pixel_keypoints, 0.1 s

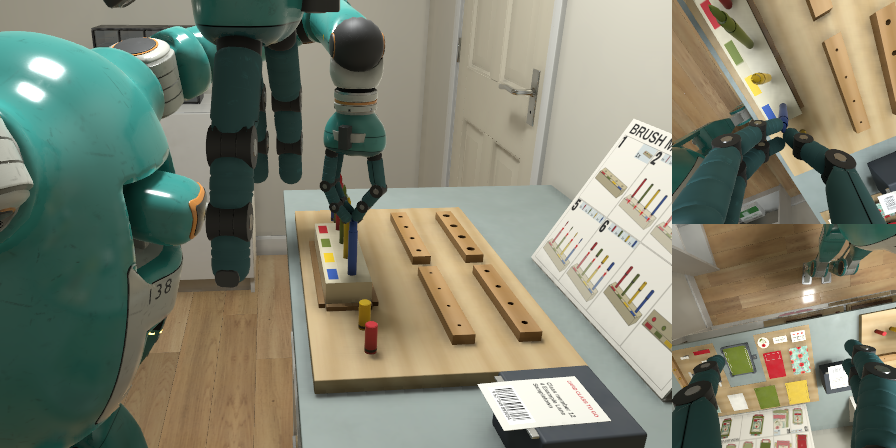R -45 -15 356, -1 93 38, 4 -37 93, 126, tips 0 -75 146, 12 74 147, -12 74 147. L 25 -20 918, -1 93 37, 91 16 -38, 0, tips 0 7 146, 12 -9 147, -12 -6 147. Base. Camera 493, 1 -93 -37

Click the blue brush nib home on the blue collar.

R412132500 L518358500t500496497i500504498m500502498 B500500500
